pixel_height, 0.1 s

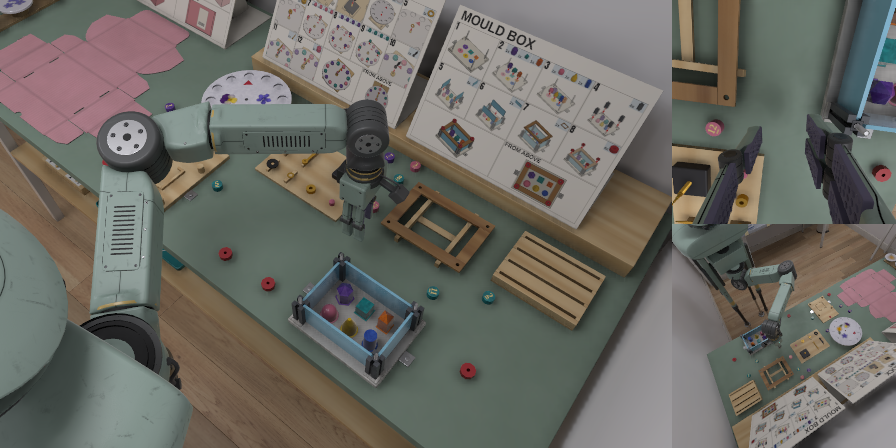R 45 887 646, -1 100 -1, -52 -1 -86, 44. Base. Camera 987, 0 81 58, 100 0 0

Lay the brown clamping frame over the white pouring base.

R388221094501505499500 B500500500
